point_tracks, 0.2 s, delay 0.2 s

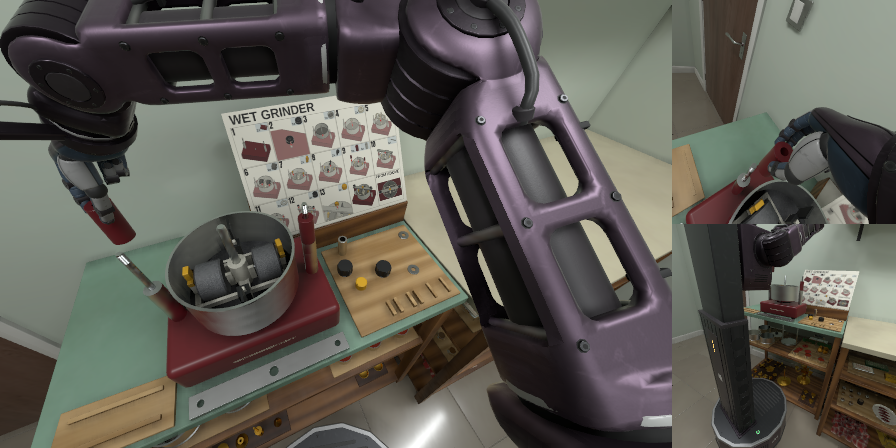R -291 -18 318, -15 81 57, -79 -45 43, 20, tips 13 23 104, 20 55 105, 5 56 105, -9 36 47, -19 35 43. Base. Head -8 46. Camera 1394, 0 -69 -72
0: (53.3, 103.7, 0.250)
1: (105.7, 215.1, 0.309)
2: (93.0, 201.5, 0.326)
3: (0.013, 0.023, 0.104)
4: (0.020, 0.055, 0.105)
5: (0.005, 0.056, 0.105)
6: (-0.009, 0.036, 0.047)
7: (-0.019, 0.035, 0.043)
base: (0.000, 0.000, 0.000)
head: (-0.138, 0.803)

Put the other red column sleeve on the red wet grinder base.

0: (37.7, 118.0, 0.246)
1: (91.5, 225.2, 0.309)
2: (83.4, 216.4, 0.319)
3: (0.013, 0.035, 0.101)
4: (0.020, 0.049, 0.103)
5: (0.005, 0.049, 0.102)
6: (-0.009, 0.036, 0.046)
7: (-0.018, 0.035, 0.043)
